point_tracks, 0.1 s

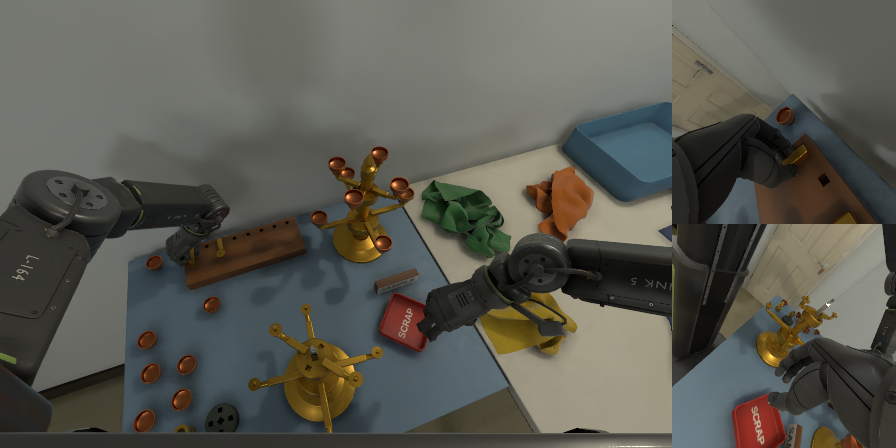R 181 182 543, 0 58 82, -97 21 -15, 20, tips 13 23 105, 20 56 105, 5 56 106, -8 34 55, -18 33 50. L -363 79 788, 0 58 82, 95 -26 18, 8, tips 13 -28 104, 20 -48 106, 6 -49 105, -8 -33 54, -18 -33 48. Base. Head 0 54. Camera 730, 0 -58 -81
0: (463.1, 303.0, 0.445)
1: (450.6, 325.6, 0.546)
2: (429.2, 331.8, 0.540)
3: (0.013, 0.023, 0.105)
4: (0.020, 0.056, 0.105)
5: (0.005, 0.056, 0.106)
6: (-0.008, 0.034, 0.055)
7: (-0.018, 0.033, 0.050)
10: (169.3, 227.6, 0.690)
11: (195.8, 253.2, 0.791)
12: (184.4, 256.3, 0.786)
13: (0.013, -0.028, 0.104)
14: (0.020, -0.048, 0.106)
15: (0.006, -0.049, 0.105)
16: (-0.008, -0.033, 0.054)
17: (-0.018, -0.033, 0.048)
base: (0.000, 0.000, 0.000)
head: (0.001, 0.950)

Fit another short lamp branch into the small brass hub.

0: (463.2, 303.2, 0.445)
1: (450.7, 325.7, 0.546)
2: (429.1, 331.9, 0.540)
5: (0.005, 0.056, 0.105)
10: (166.3, 224.0, 0.679)
11: (191.9, 250.8, 0.779)
12: (183.6, 253.0, 0.776)
13: (0.014, -0.042, 0.100)
14: (0.019, -0.042, 0.104)
15: (0.005, -0.044, 0.103)
16: (-0.008, -0.033, 0.052)
17: (-0.017, -0.033, 0.047)
head: (0.003, 0.949)
